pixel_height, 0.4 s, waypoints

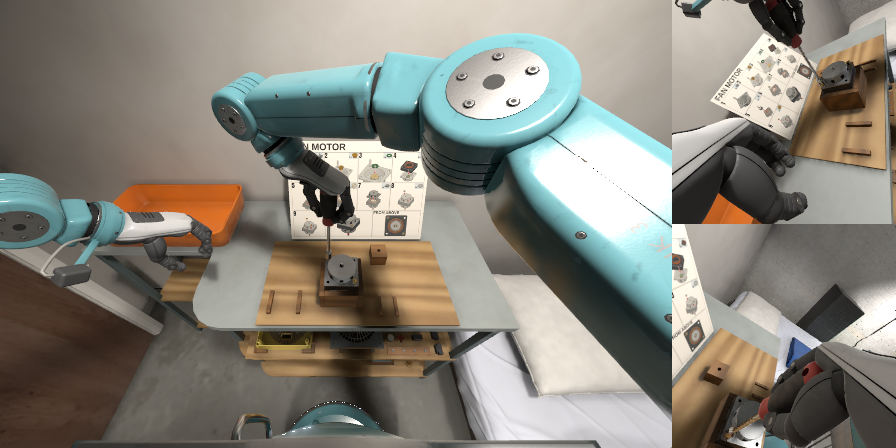R -14 311 316, 1 100 3, 95 0 -30, 18, tips 15 29 123, 23 62 125, 6 61 123. L -287 373 255, 1 100 -1, -64 0 -76, 31, tips 15 -24 124, 24 -70 125, 6 -70 125. Base. Head 0 47. Camera 575, 0 73 68, 100 0 0

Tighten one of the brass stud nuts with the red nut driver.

R328212267500470498485t501513496i499492498m500495498 L191257202500500500499t499500500i500500500m500500500 B500500500 E501500
